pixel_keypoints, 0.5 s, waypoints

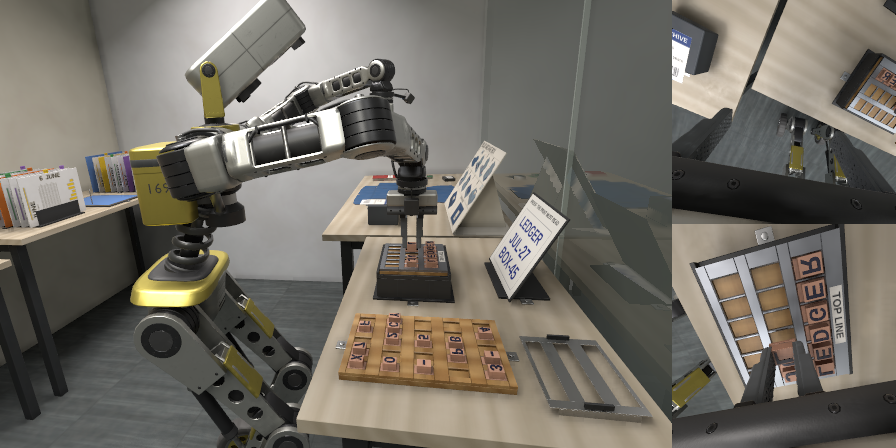R 178 43 925, 5 96 28, 98 1 -21, 21. L 138 -228 1156, 5 96 28, 3 28 -96, 110. Base. Camera 1183, -5 -96 -28

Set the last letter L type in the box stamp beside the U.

R574454505570529503579528508 L545320500 B500500500
